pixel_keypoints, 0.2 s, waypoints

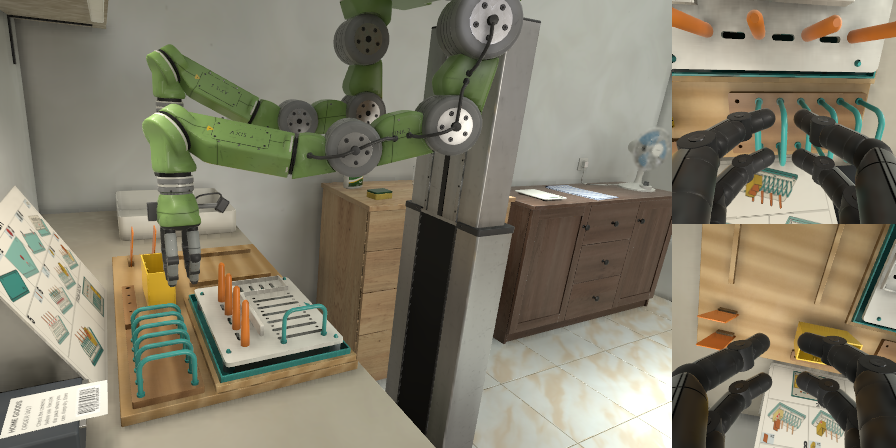R -389 -108 1052, -7 96 28, 66 26 -70, 21, tips 19 -18 147, 18 19 146, -18 18 147, -18 -19 146. L -278 92 798, 0 98 19, 46 17 -87, 14, tips 18 15 147, 18 -15 147, -18 -15 147, -18 15 147. Base. Camera 1274, 7 -96 -28

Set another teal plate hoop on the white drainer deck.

R335354500333430498339433502i500499500m500500499r500500500 L318485511323586510321579504t500500500i500499500m500500500r500500500 B500500500
